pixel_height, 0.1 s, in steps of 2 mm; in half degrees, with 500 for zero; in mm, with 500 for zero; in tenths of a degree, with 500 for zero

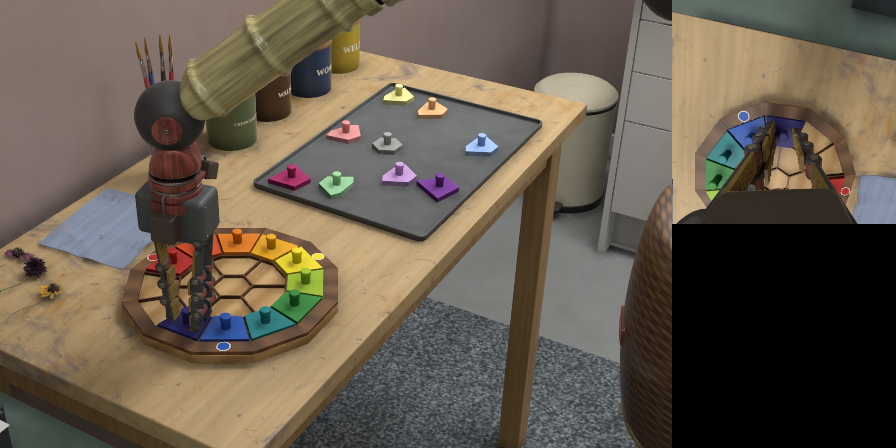R -199 825 1114, -1 100 0, -95 -1 31, 27. Base. Camera 1721, 0 53 85, 100 0 0

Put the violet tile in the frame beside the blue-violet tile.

R185300453
